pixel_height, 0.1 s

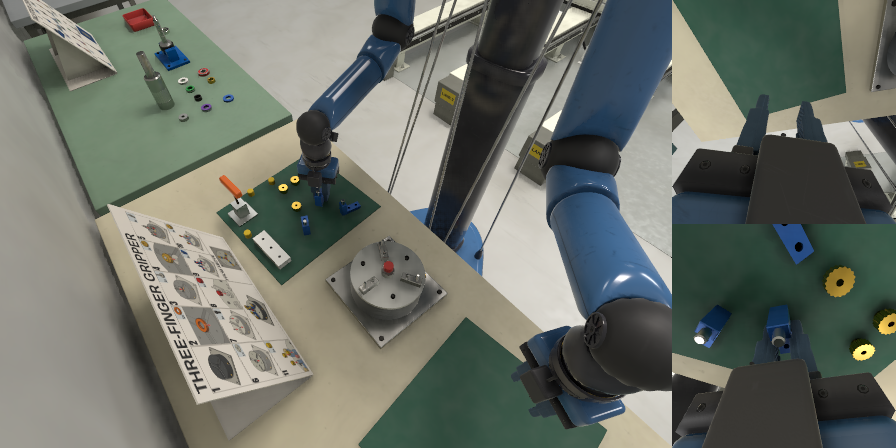R -73 732 615, 0 100 -1, -97 0 23, 17. L 246 540 90, 0 100 0, -26 0 97, 35. Base. Camera 763, -4 82 57, 100 5 0

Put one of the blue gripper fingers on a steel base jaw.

R324191059501497500496 L532390223 B500500500
